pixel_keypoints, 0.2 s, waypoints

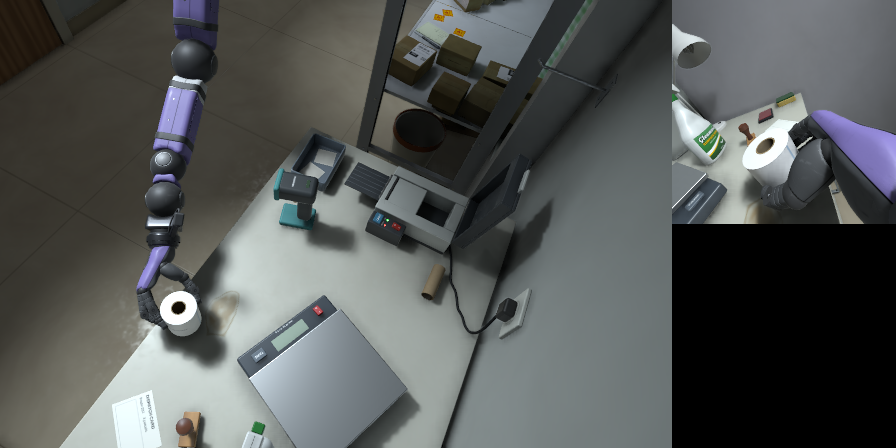R -319 176 853, 56 82 13, -70 55 -46, 61, tips 16 8 123, 20 84 123, 4 83 123, -13 82 119, -28 79 107. Base. Camera 1676, 10 -51 -85

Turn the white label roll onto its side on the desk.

R309550465360602493336637487t501527494i500482499m501488498r501496499l500500500 B500500500
